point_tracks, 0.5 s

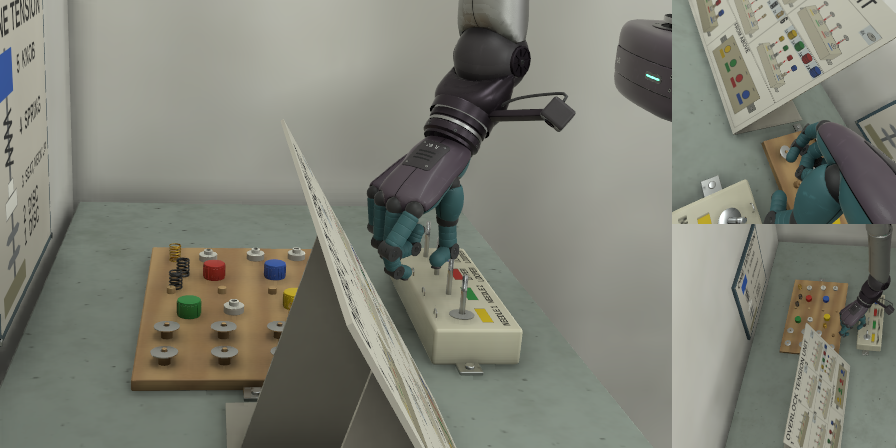R 82 52 986, -5 95 30, -68 19 -70, 21, tips 17 22 107, 17 72 108, 6 44 74, -10 40 66, -21 39 60. Base. Camera 423, 5 -95 -30
0: (426.8, 158.0, 0.950)
1: (430.6, 270.6, 1.000)
2: (404.7, 280.0, 0.971)
3: (0.017, 0.022, 0.107)
4: (0.017, 0.072, 0.108)
5: (0.006, 0.044, 0.074)
6: (-0.010, 0.040, 0.066)
7: (-0.021, 0.039, 0.060)
base: (0.000, 0.000, 0.000)

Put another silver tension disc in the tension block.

0: (348.2, 206.1, 0.921)
1: (358.0, 320.6, 0.970)
2: (324.1, 329.3, 0.945)
7: (-0.021, 0.039, 0.059)
